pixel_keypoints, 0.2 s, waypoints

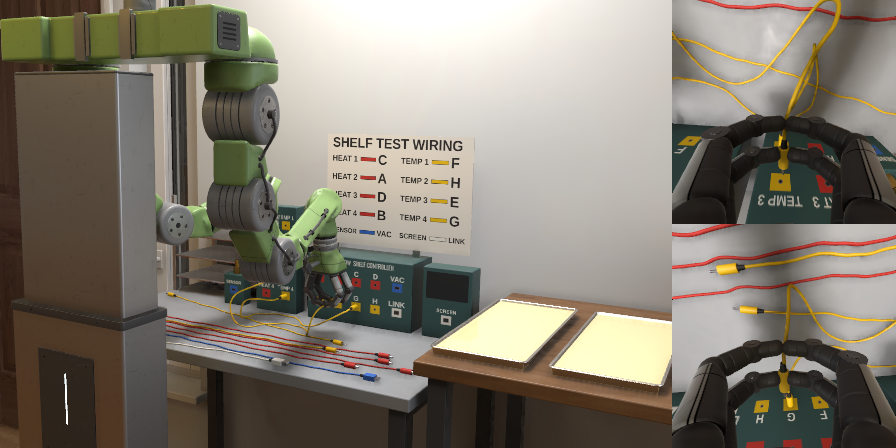R -17 204 1859, 6 97 23, -82 -9 56, 0, tips 19 -7 131, 18 6 130, -18 10 129, -18 -11 129. L -175 153 2015, 4 97 25, -90 -8 44, 0, tips 18 8 131, 18 -6 131, -18 -10 130, -18 11 129. Base. Camera 1351, 1 -99 -14

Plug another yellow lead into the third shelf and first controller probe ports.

R484551507490619508484618507t500509494i500486491m500488493r500513493 L434521505433584505440585505t500491493i500515490m500512492r500488493 B500500500
